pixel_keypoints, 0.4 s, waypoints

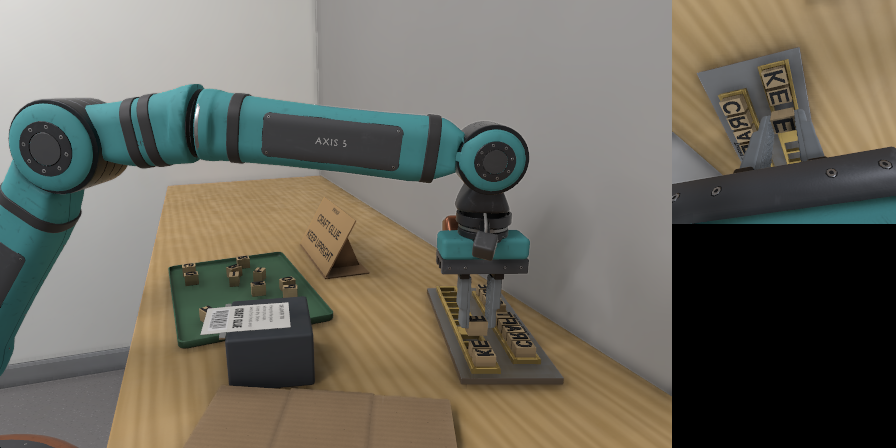R 196 130 667, 2 96 27, -100 1 3, 25. Base. Camera 1191, -2 -96 -27

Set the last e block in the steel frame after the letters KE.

R643541510645661508631662507 B500500500
